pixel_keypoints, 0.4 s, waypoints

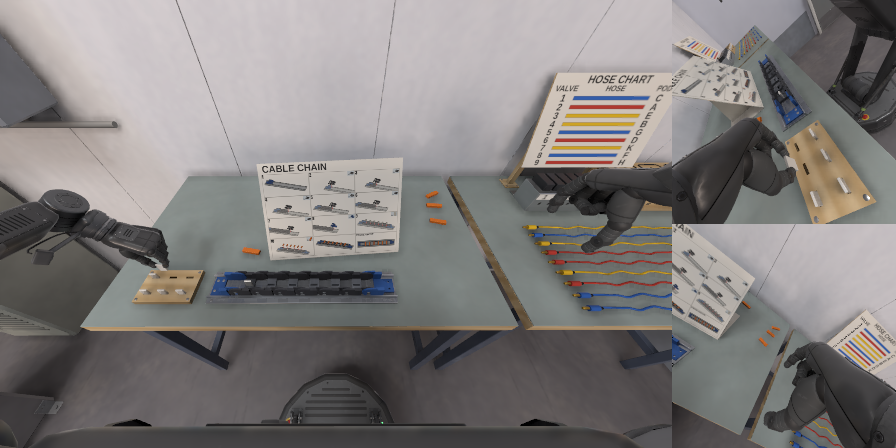R 403 1 387, 0 67 74, 0 -74 67, 50, tips 15 3 124, 15 91 125, 7 44 74, -10 40 66, -22 39 59. L -486 111 622, -1 66 75, -100 1 -3, 7, tips 15 -31 124, 15 -61 125, 7 -45 63, -10 -42 56, -22 -42 51. Base. Head 0 48. Camera 625, 0 -67 -74

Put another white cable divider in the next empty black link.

R802409500t500500500i500501500m500500500r500499499l500500500 L352509486365558472372557472t501486496i502513496m500500500r500500500l501501501 B500500500 E500500
